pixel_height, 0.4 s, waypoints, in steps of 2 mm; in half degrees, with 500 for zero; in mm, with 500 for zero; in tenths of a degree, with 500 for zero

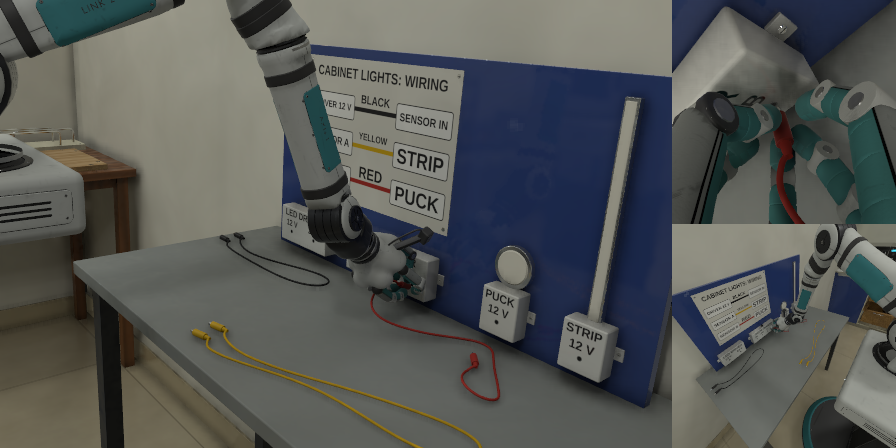R 142 446 1127, 51 64 57, -58 75 -31, 9, tips 0 -17 146, 25 -8 146, 7 8 148, -6 7 147, -25 -8 146. Base. Camera 1301, 2 29 96, 100 -5 0

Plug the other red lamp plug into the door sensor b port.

R401286426500500500499t500496502i500500500m498498499r503499499l500500500
